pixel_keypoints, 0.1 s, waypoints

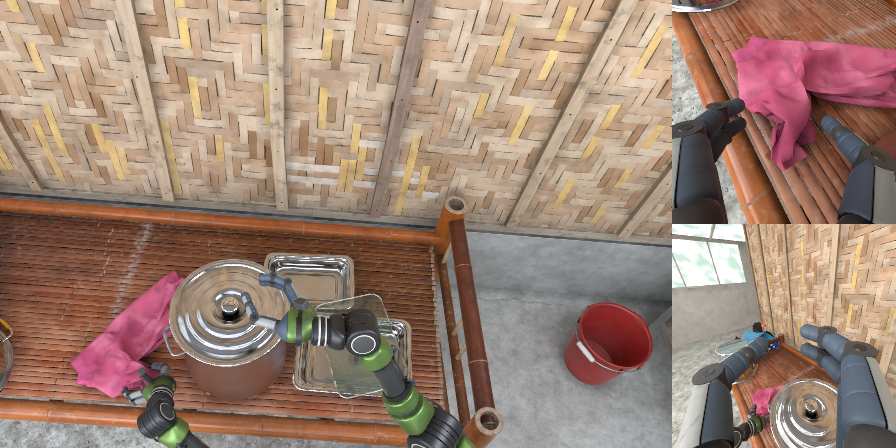R -165 138 1242, -77 -56 29, 62 -60 51, 35, tips 0 -27 146, 12 26 147, -12 26 146. L -564 452 1733, -66 -3 75, 60 -62 51, 84, tips 0 51 145, 12 -50 147, -12 -50 147. Camera 1783, 7 -59 -80

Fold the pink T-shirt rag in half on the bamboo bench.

R465648500410611499430582502t500499500i500501500m500500500 L320748479320709482288749481t500500500i500499500m500499500
